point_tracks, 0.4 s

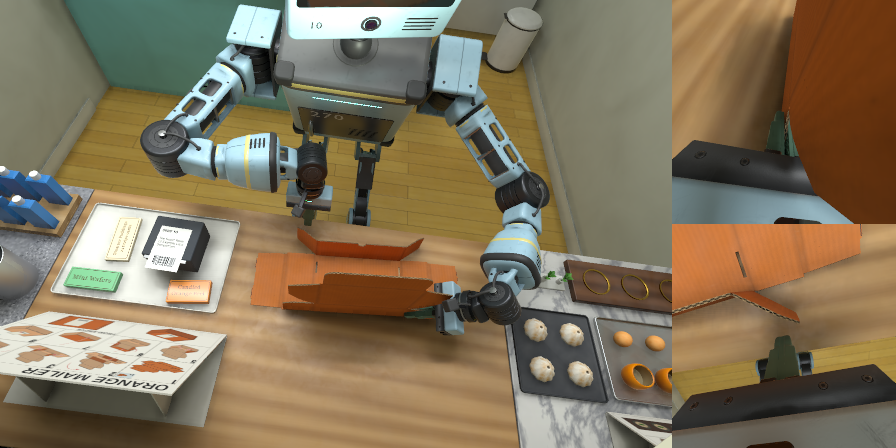R -75 -10 978, -10 61 79, -99 -11 -4, 0. L 181 215 881, -79 23 56, 8 -88 47, 2. Base. Camera 898, 8 -50 -86
0: (309.1, 189.1, 0.883)
1: (310.9, 219.8, 0.978)
2: (303.5, 219.0, 0.977)
10: (457.7, 306.3, 0.813)
11: (409.1, 306.6, 0.886)
12: (409.2, 315.8, 0.875)
base: (0.000, 0.000, 0.000)

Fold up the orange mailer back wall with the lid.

0: (309.3, 189.5, 0.887)
1: (311.4, 220.3, 0.982)
2: (304.0, 219.5, 0.981)
10: (457.7, 307.3, 0.816)
11: (409.5, 308.5, 0.889)
12: (409.7, 316.6, 0.879)
